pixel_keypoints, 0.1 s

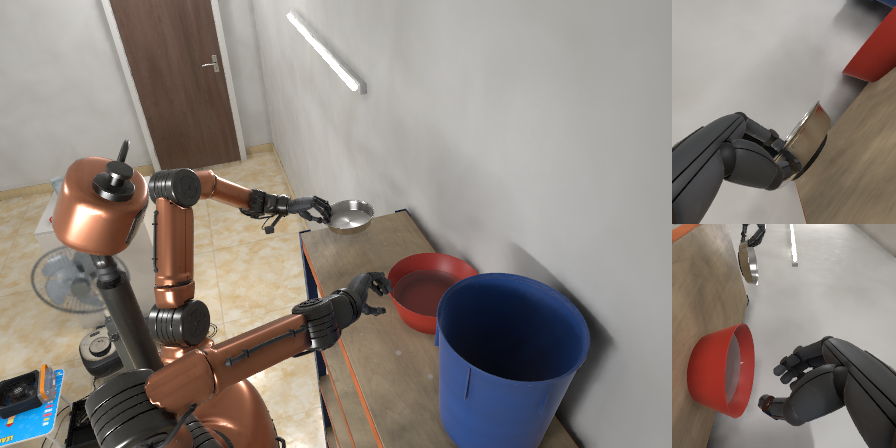R 90 154 993, 70 39 59, 1 -84 54, 25, tips 13 20 104, 17 58 105, 3 58 105, -11 58 102. L -29 -12 1450, 77 55 32, -63 58 51, 0, tips 13 -34 104, 17 -44 105, 2 -42 105, -10 -49 101. Camera 2393, -6 -81 -59

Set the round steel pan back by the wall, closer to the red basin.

R502584500544626501543599498t500500500i500500500m501500500r500500500 L468461490498499489502493489t504469481i499520489m502510494r500501500
